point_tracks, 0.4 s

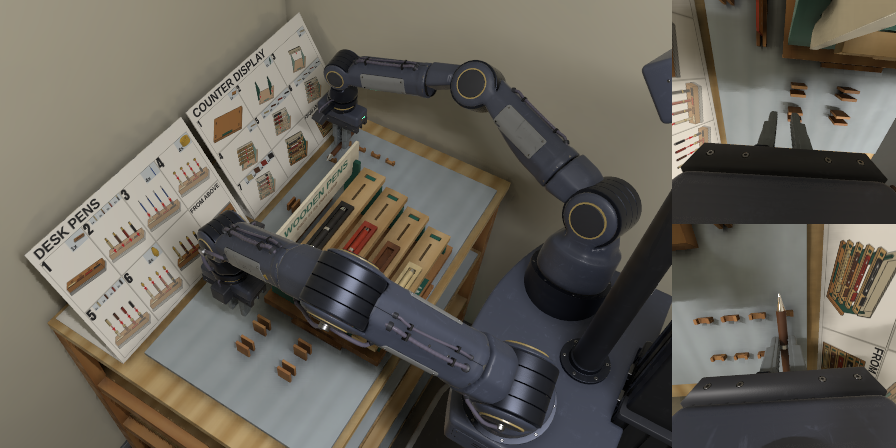R 14 -203 1653, -1 61 79, -84 -43 32, 12. L -186 156 1287, 0 61 79, 84 43 -33, 18. Base. Camera 2058, 1 -61 -79
0: (341.4, 103.9, 1.559)
1: (346.2, 143.0, 1.648)
2: (335.3, 138.0, 1.659)
10: (230.9, 269.8, 1.192)
11: (246.4, 309.2, 1.281)
12: (230.4, 299.8, 1.293)
base: (0.000, 0.000, 0.000)

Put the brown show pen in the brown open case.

0: (362.7, 81.9, 1.477)
1: (364.4, 123.4, 1.568)
2: (357.1, 120.1, 1.575)
10: (231.0, 269.7, 1.192)
11: (246.5, 309.0, 1.281)
12: (230.5, 299.6, 1.293)
